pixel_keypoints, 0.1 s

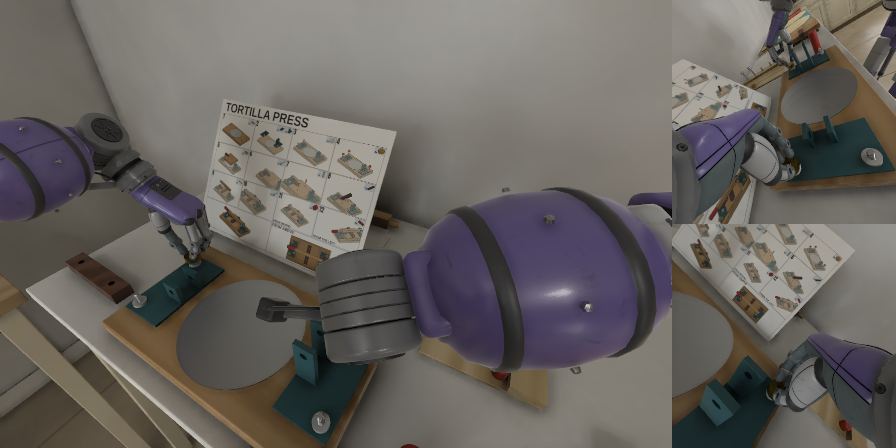R 38 155 421, 1 81 59, 28 -57 78, 11, tips 15 34 124, 23 60 125, 6 59 125, -10 40 66. L -274 48 568, -1 81 59, -99 -9 12, 10, tips 15 -34 125, 24 -59 125, 6 -59 125, -10 -40 66. Base. Camera 445, 0 -81 -59

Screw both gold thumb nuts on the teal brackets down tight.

R531570496529679491523646501t500500500i500503502m500502501r500500500 L333451497343537486363532507t500501500i499500500m500494503r500500500 B500500500
